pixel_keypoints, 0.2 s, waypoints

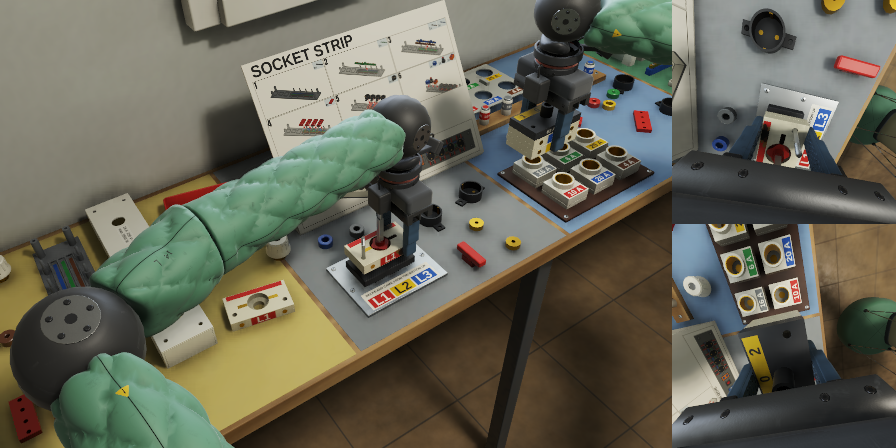R 335 -147 1018, 5 74 67, 54 54 -65, 56. L 98 19 1008, 5 74 67, 54 54 -64, 56. Camera 747, -5 -74 -67

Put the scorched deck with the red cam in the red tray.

R717263499689350496719377503 L560404478573512482548479477
